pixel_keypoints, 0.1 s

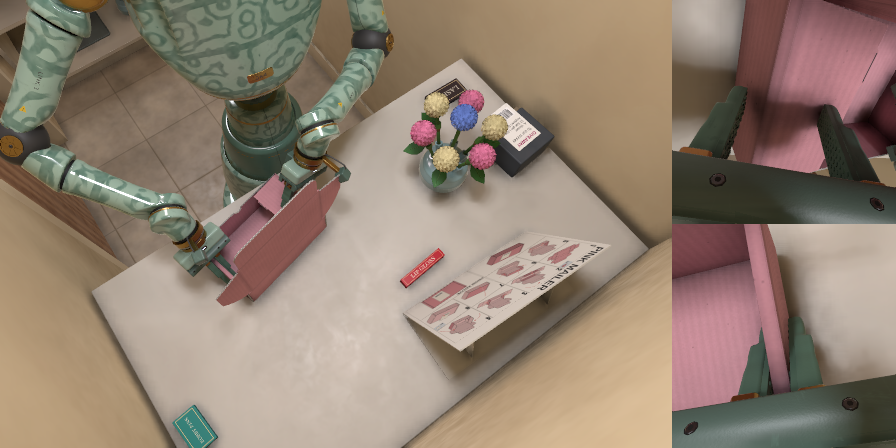R -246 116 1153, 45 66 60, -67 70 -26, 9. L -93 -60 1166, -27 63 73, -60 48 -64, 58. Base. Camera 1148, -1 -35 -94

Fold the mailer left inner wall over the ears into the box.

R359525501396569499389579501 L462410501447476513471449504 B500500500
